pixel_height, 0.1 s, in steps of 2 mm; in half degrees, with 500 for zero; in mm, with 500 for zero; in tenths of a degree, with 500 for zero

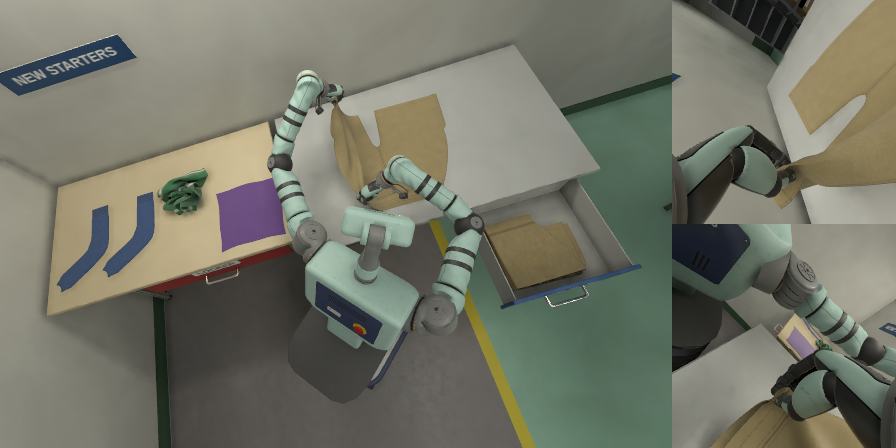R -38 1103 525, -16 99 -4, -96 -17 -20, 0, tips 8 39 101, 18 45 104, 4 51 107. L -141 999 917, -13 96 25, -89 0 -45, 0, tips 12 -38 102, 14 -50 105, 3 -48 104. Base. Camera 1986, -13 92 37, 99 14 0

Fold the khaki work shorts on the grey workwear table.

R366201442t508521489i498484492m500486493 L334101494t505479488i503517493m501507496 B503498500
